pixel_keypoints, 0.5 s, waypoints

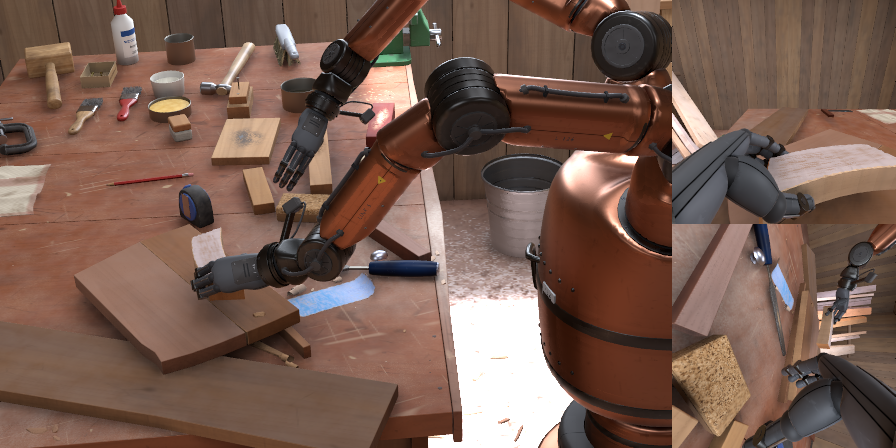R -76 -94 2037, -44 70 56, -20 53 -83, 80, tips 13 -7 104, 18 84 106, 3 86 105, -10 86 102. L -178 82 1696, -35 24 91, 92 -12 38, 44, tips 13 -9 105, 17 -66 105, 3 -65 105, -10 -64 102. Camera 985, -6 -88 -48

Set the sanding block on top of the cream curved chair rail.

R491347507466399507454442505t500500500i500501500m500500500r500499500 L404554500397575498367582501t503462489i499522495m500513497r500505499
